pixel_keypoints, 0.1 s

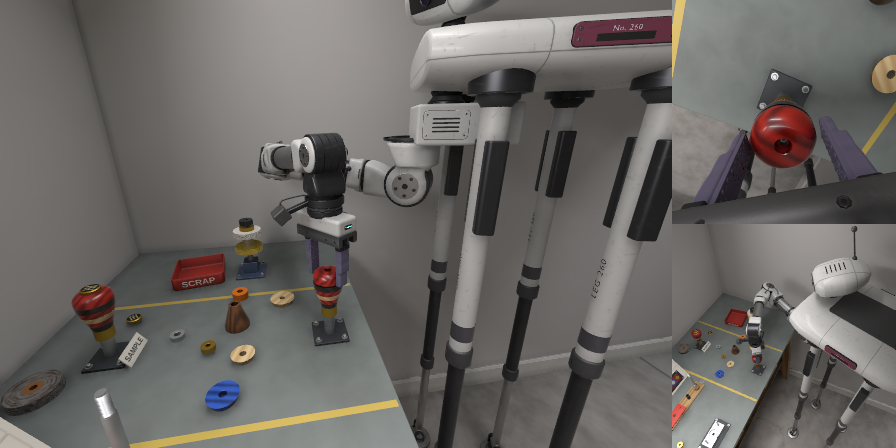R -17 93 577, 2 94 33, -71 -22 67, 65. Base. Camera 421, -2 -94 -33

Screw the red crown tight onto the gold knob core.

R488482500502579511479563490 B500500500
